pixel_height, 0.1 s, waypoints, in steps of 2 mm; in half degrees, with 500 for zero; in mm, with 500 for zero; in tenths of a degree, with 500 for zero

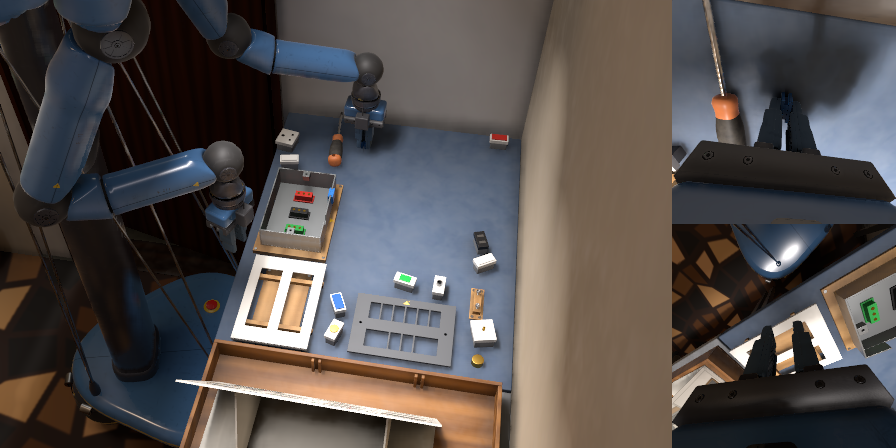R -207 1265 1067, 0 100 0, 51 0 86, 24. L 70 1375 1479, 0 100 0, 97 0 -23, 11. Base. Camera 2214, 0 75 66, 100 0 0

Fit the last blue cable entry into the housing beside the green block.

R234239474500499500500 L363137429500498500489 B501500500
